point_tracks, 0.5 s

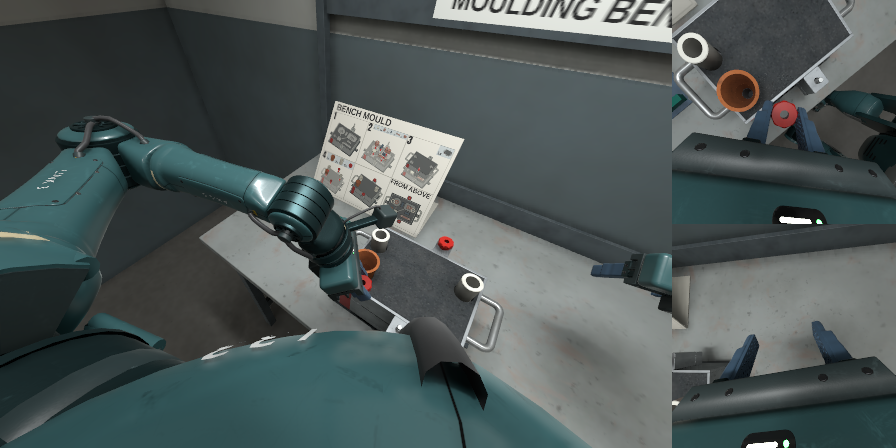R 503 97 410, 27 17 95, 89 33 -31, 73. L 46 106 424, 41 59 69, 4 75 -66, 32. Base. Camera 582, 0 -67 -74
0: (716.6, 284.9, 0.296)
1: (595.7, 269.2, 0.424)
2: (665.4, 291.2, 0.395)
10: (332.4, 247.6, 0.341)
11: (362.5, 297.0, 0.407)
12: (359.2, 270.1, 0.441)
base: (0.000, 0.000, 0.000)

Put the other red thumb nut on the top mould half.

0: (717.3, 284.8, 0.296)
1: (596.0, 269.0, 0.424)
2: (665.7, 291.1, 0.395)
10: (381.0, 282.9, 0.325)
11: (402.1, 323.1, 0.396)
12: (401.2, 311.2, 0.409)
